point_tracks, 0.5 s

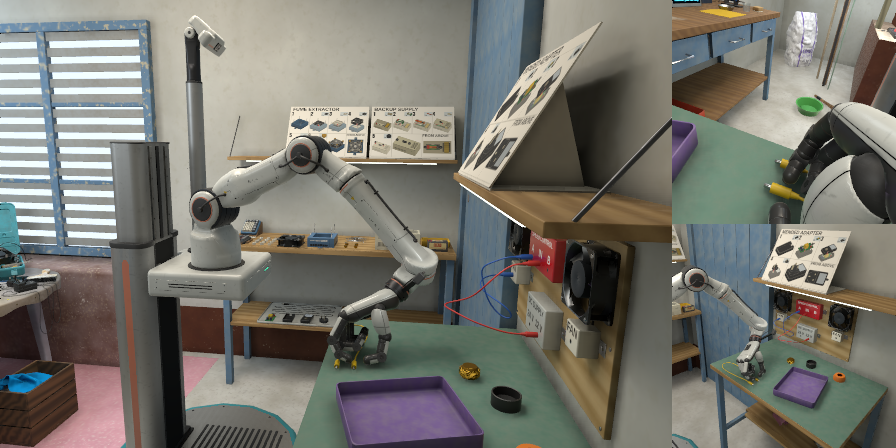R 50 330 1065, -11 95 -28, -99 -10 4, 11, tips 24 43 155, 25 90 157, 9 62 105, -14 57 94, -30 55 84. Base. Camera 1297, 1 -98 -18
0: (361.0, 312.3, 1.099)
1: (363.0, 364.7, 1.064)
2: (349.6, 363.2, 1.066)
3: (0.024, 0.043, 0.155)
4: (0.025, 0.090, 0.157)
5: (0.009, 0.062, 0.105)
6: (-0.014, 0.057, 0.094)
7: (-0.030, 0.055, 0.084)
base: (0.000, 0.000, 0.000)

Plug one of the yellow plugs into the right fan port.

0: (362.4, 314.3, 1.100)
1: (364.4, 366.7, 1.065)
2: (351.1, 365.2, 1.067)
6: (-0.014, 0.058, 0.093)
7: (-0.030, 0.055, 0.085)
